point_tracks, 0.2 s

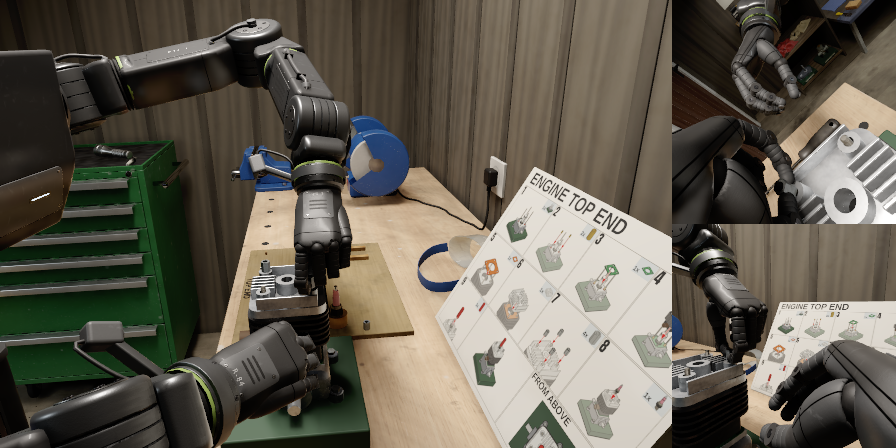R -63 130 476, -2 31 95, 85 -49 18, 11, tips 13 27 105, 18 51 105, 3 51 105, -10 52 102, -23 53 92. L -27 77 581, 4 93 37, -3 -37 93, 0, tips 13 -29 90, 19 -45 92, 5 -37 54, -8 -33 49, -18 -34 44. Base. Camera 462, -4 -94 -35
0: (253.1, 347.8, 0.362)
1: (256.3, 364.7, 0.473)
2: (284.0, 347.8, 0.479)
3: (0.013, 0.027, 0.105)
4: (0.018, 0.051, 0.105)
5: (0.003, 0.051, 0.105)
6: (-0.010, 0.052, 0.102)
7: (-0.023, 0.053, 0.092)
10: (306.1, 192.2, 0.536)
11: (312.4, 283.9, 0.590)
12: (312.3, 292.2, 0.572)
13: (0.013, -0.029, 0.090)
14: (0.019, -0.045, 0.092)
15: (0.005, -0.037, 0.054)
16: (-0.008, -0.033, 0.049)
17: (-0.018, -0.034, 0.044)
base: (0.000, 0.000, 0.000)

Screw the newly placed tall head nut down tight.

0: (252.7, 348.1, 0.362)
1: (256.0, 365.1, 0.473)
2: (283.8, 348.1, 0.478)
4: (0.018, 0.051, 0.106)
6: (-0.010, 0.051, 0.102)
7: (-0.023, 0.054, 0.092)
10: (304.8, 191.8, 0.536)
11: (315.0, 284.7, 0.587)
12: (305.3, 291.8, 0.572)
13: (0.016, -0.035, 0.087)
14: (0.017, -0.036, 0.087)
16: (-0.008, -0.034, 0.048)
